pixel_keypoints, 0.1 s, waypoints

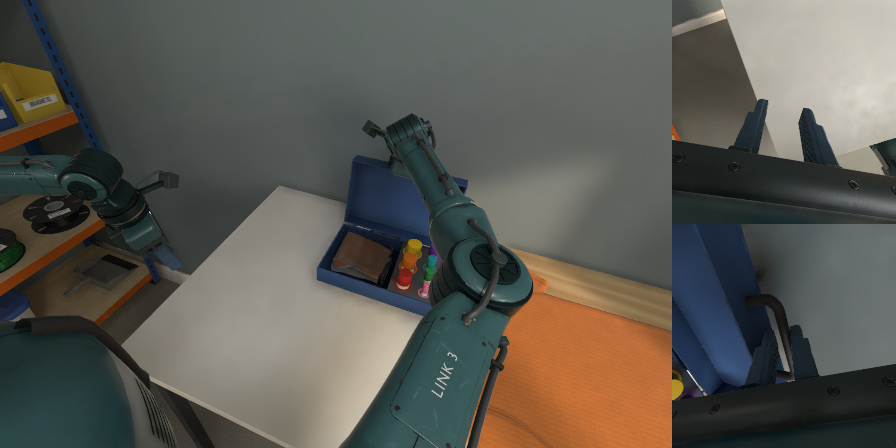R 174 -151 760, 26 -1 97, 26 -96 -8, 16. L -320 63 630, 15 64 75, 62 53 -58, 35. Base. Camera 605, 5 -77 -64

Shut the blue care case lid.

R569388485570414486573396487 L297486500 B500500500
